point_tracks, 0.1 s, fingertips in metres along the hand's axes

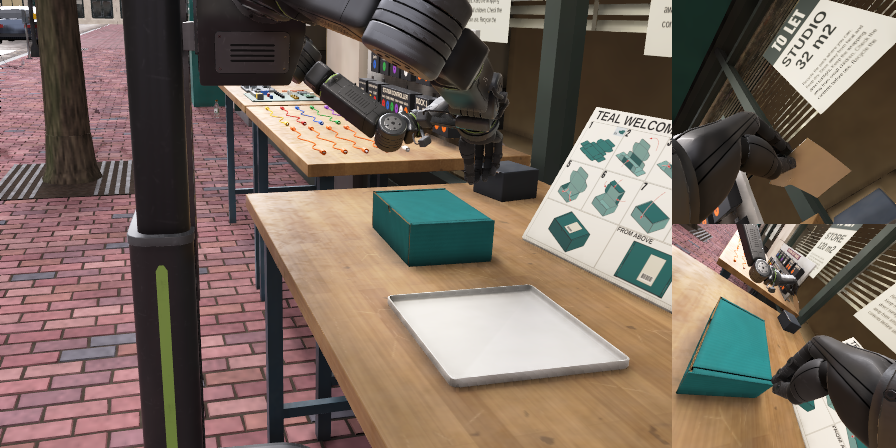R 229 -81 1184, 5 88 47, 30 -46 83, 0, tips 12 33 104, 18 40 105, 4 41 105, -10 42 102, -23 44 92. L 311 -251 1670, 83 26 49, -36 93 11, 0, tips 13 -34 104, 18 -43 106, 4 -43 105, -11 -40 101, -23 -40 91. Base. Camera 1236, 1 -96 -29
0: (473.1, 107.5, 1.128)
1: (469.1, 177.6, 1.176)
2: (470.7, 172.8, 1.193)
3 thumb: (0.012, 0.033, 0.104)
4 index: (0.018, 0.040, 0.105)
5 middle: (0.004, 0.041, 0.105)
6 ring: (-0.010, 0.042, 0.102)
7 little: (-0.023, 0.044, 0.092)
10: (426.6, 101.0, 1.611)
11: (463.3, 122.4, 1.671)
12: (466.5, 114.5, 1.669)
13 thumb: (0.013, -0.034, 0.104)
14 index: (0.018, -0.043, 0.106)
15 middle: (0.004, -0.043, 0.105)
16 ring: (-0.011, -0.040, 0.101)
17 little: (-0.023, -0.040, 0.091)
base: (0.000, 0.000, 0.000)

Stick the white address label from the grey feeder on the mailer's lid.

0: (473.2, 107.5, 1.128)
1: (469.2, 177.6, 1.176)
2: (470.8, 172.8, 1.193)
3 thumb: (0.012, 0.037, 0.103)
4 index: (0.019, 0.041, 0.105)
5 middle: (0.004, 0.040, 0.105)
6 ring: (-0.010, 0.043, 0.102)
7 little: (-0.023, 0.045, 0.092)
10: (426.4, 100.3, 1.610)
11: (463.3, 121.5, 1.670)
12: (466.4, 113.6, 1.668)
13 thumb: (0.014, -0.047, 0.099)
14 index: (0.017, -0.034, 0.102)
15 middle: (0.004, -0.040, 0.103)
16 ring: (-0.010, -0.039, 0.102)
